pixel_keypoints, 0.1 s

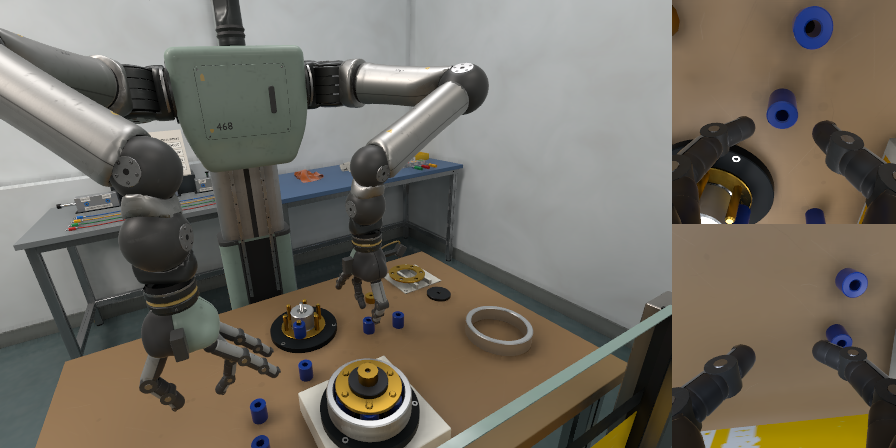R -192 235 480, 7 93 35, 92 -19 33, 40, tips 0 -30 145, 23 103 129, 0 28 147, -23 103 129. L 71 182 735, 6 94 35, 42 29 -86, 40, tips 0 30 145, 23 -103 129, 0 -28 146, -23 -102 129. Base. Camera 494, -6 -93 -36

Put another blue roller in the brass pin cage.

R344641500343758502383737498t500500500i500500500m500500499r500500500 L530551501539635504526616496t500500500i500501500m500500500r500500500 B500500500
